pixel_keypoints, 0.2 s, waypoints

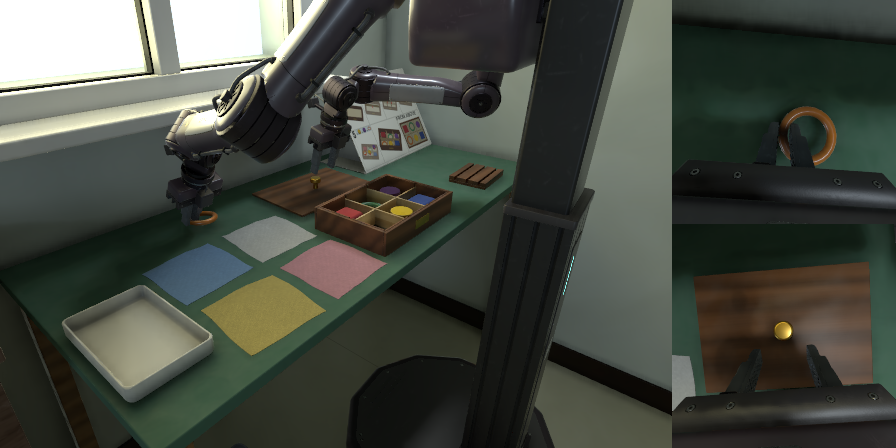R -35 -157 1189, -21 77 61, 68 -33 66, 55. L -340 -14 1026, -33 68 66, 65 -34 68, 13. Base. Camera 482, 0 -89 -45

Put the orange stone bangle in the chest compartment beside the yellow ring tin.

R495353500 L376432484373486483364492488 B500500500
